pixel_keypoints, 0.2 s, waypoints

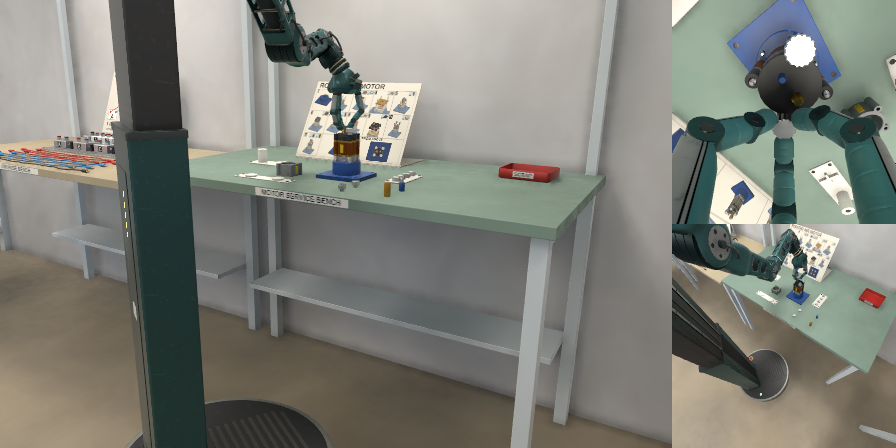R 24 -292 1693, -1 96 26, -99 -4 10, 16, tips 0 -16 152, 14 8 152, -14 8 151. Base. Camera 1166, 0 -96 -26

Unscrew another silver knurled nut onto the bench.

R507290499510352503504351496t500510495i486492492m513493493 B500500500
